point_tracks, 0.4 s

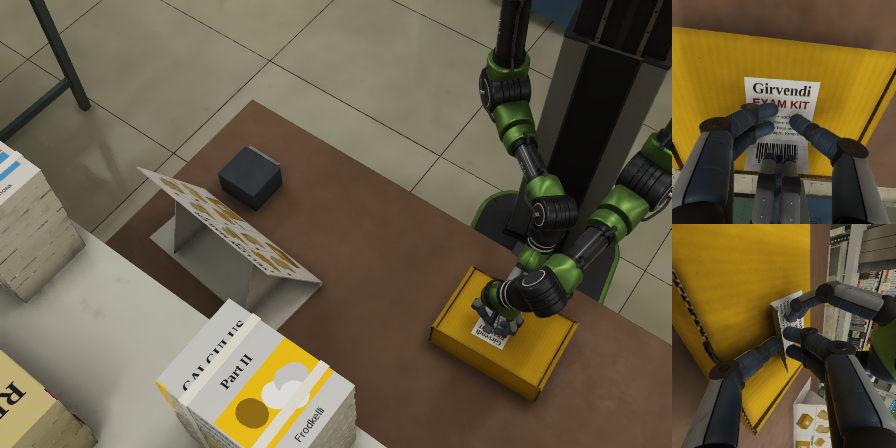R 380 175 1783, -47 87 14, -35 -4 -93, 1, tips 0 -10 145, 12 7 146, -12 9 146. L 349 220 1769, 2 53 85, -83 -46 31, 14, tips 0 15 142, 12 -15 144, -12 -18 144. Base. Camera 1730, -3 -52 -85
0: (532.9, 255.1, 1.766)
1: (506.4, 301.5, 1.793)
2: (504.9, 302.0, 1.773)
3: (0.000, -0.010, 0.145)
4: (0.012, 0.007, 0.146)
5: (-0.012, 0.009, 0.146)
10: (501.3, 297.9, 1.667)
11: (486.2, 318.4, 1.775)
12: (499.7, 326.0, 1.764)
13: (0.000, 0.015, 0.142)
14: (0.012, -0.015, 0.144)
15: (-0.012, -0.018, 0.144)
base: (0.000, 0.000, 0.000)

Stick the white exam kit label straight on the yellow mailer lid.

0: (533.2, 255.1, 1.766)
1: (507.7, 301.2, 1.806)
2: (504.3, 302.3, 1.759)
3: (0.000, -0.027, 0.145)
4: (0.012, 0.020, 0.146)
5: (-0.012, 0.020, 0.146)
10: (501.4, 299.8, 1.676)
11: (484.9, 319.0, 1.785)
12: (501.7, 328.4, 1.772)
13: (0.000, 0.019, 0.145)
14: (0.012, -0.019, 0.146)
15: (-0.012, -0.020, 0.146)
